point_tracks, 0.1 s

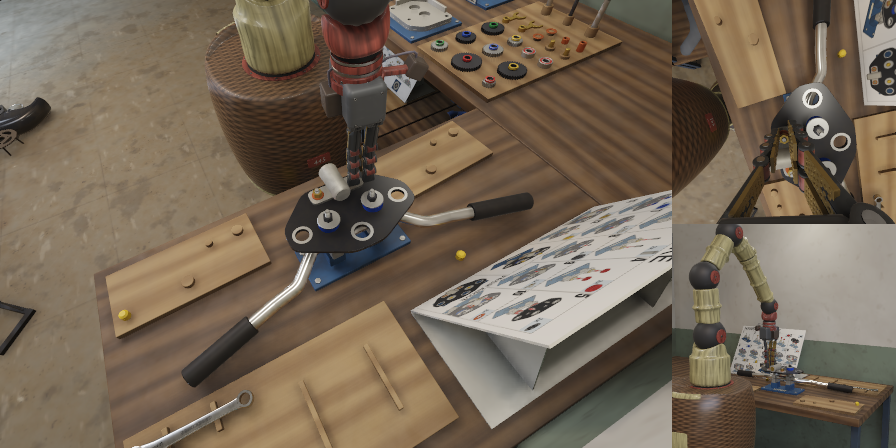R 37 -92 589, 6 57 82, 28 78 -56, 13. Camera 1422, -7 -57 -82
0: (356.3, 107.5, 0.490)
1: (354.1, 161.0, 0.598)
2: (360.5, 174.8, 0.579)

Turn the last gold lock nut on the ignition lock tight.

0: (356.3, 106.7, 0.490)
1: (350.7, 158.1, 0.602)
2: (365.0, 176.3, 0.576)
